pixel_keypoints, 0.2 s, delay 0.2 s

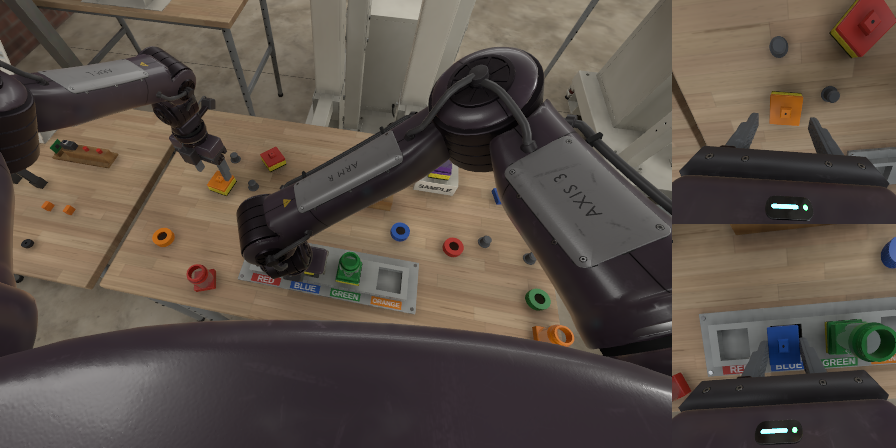R -67 80 667, 6 17 98, 98 17 -9, 43. L -319 -138 778, 0 47 88, 93 33 -18, 72. Base. Head 2 62. Camera 694, 0 -47 -88

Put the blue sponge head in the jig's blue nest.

R460547501457548501482556502 L359370501 B500500500
